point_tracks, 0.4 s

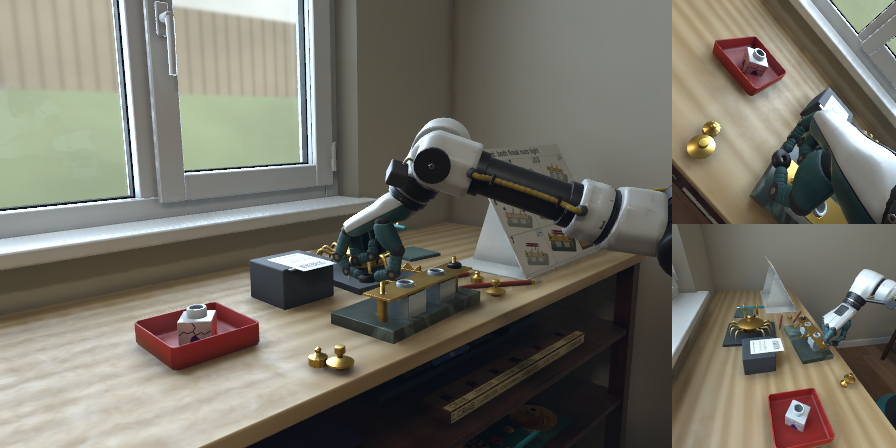R 48 85 782, 2 98 18, -85 -7 52, 11, tips 17 29 107, 18 64 108, 6 44 63, -10 41 57, -22 42 51. Base. Camera 317, -2 -98 -18
0: (366.7, 200.1, 0.761)
1: (376.9, 282.2, 0.775)
2: (358.6, 279.5, 0.790)
3: (0.017, 0.029, 0.107)
4: (0.018, 0.064, 0.108)
5: (0.006, 0.044, 0.063)
6: (-0.010, 0.041, 0.057)
7: (-0.022, 0.042, 0.051)
base: (0.000, 0.000, 0.000)

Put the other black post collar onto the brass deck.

0: (384.4, 196.1, 0.802)
1: (390.4, 273.8, 0.818)
2: (378.9, 272.1, 0.829)
3: (0.017, 0.031, 0.105)
4: (0.018, 0.060, 0.106)
5: (0.006, 0.045, 0.062)
6: (-0.010, 0.042, 0.056)
7: (-0.021, 0.042, 0.051)
